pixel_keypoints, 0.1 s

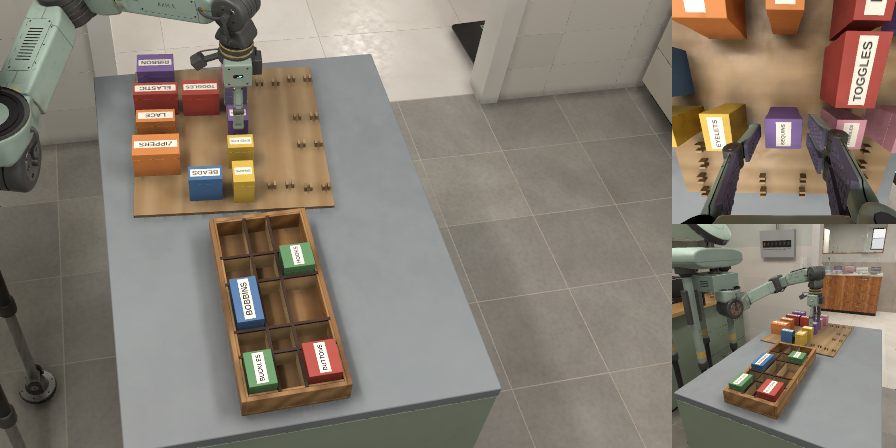R -197 -227 1717, -8 64 76, -14 -76 63, 58. Base. Camera 2136, 8 -64 -76

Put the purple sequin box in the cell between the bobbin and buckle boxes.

R400261502402351502399310502 B500500500
